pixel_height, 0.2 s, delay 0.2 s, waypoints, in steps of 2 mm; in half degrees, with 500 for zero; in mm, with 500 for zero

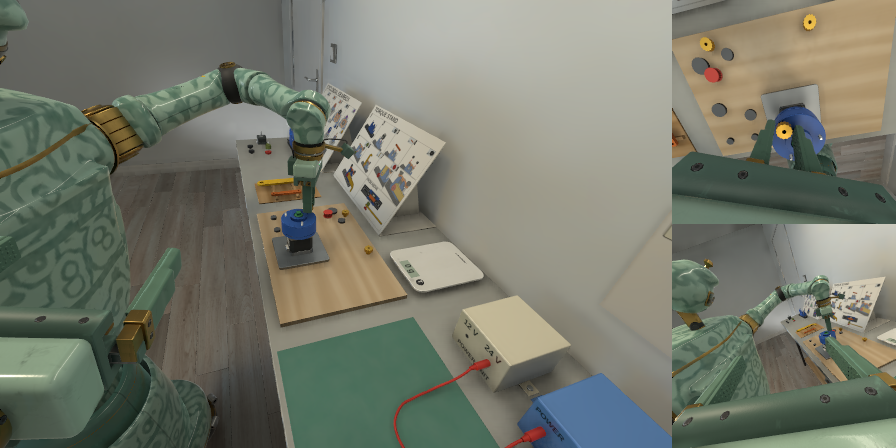R -189 166 186, -11 8 99, 99 13 10, 110. L -48 365 637, 0 100 0, -10 0 -99, 26. Camera 1322, 3 55 84, 100 -5 0

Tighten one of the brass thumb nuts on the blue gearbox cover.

R086259578500500500500 L308203479500397500500
